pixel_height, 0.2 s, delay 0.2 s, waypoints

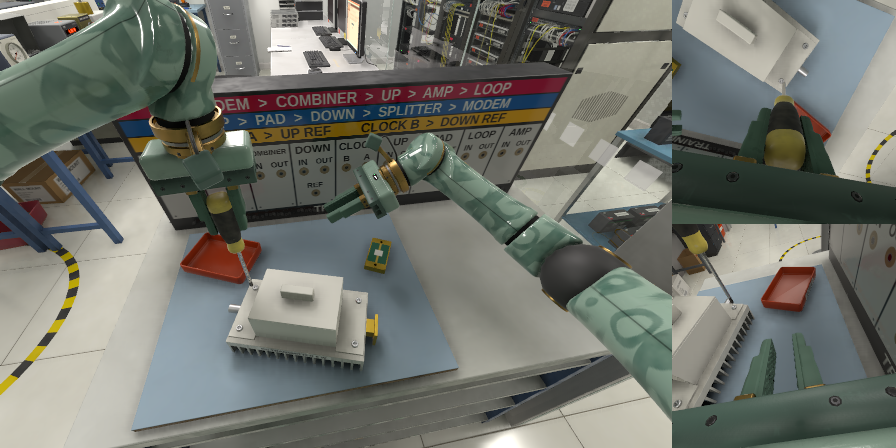R -7 363 409, -86 46 -19, -22 0 98, 20. L -153 266 277, 0 100 -1, -97 0 -24, 29. Base. Head -7 44. Camera 491, 0 70 72, 100 0 0

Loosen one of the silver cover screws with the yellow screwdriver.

R331211129 L227221226501604499471 B500500500
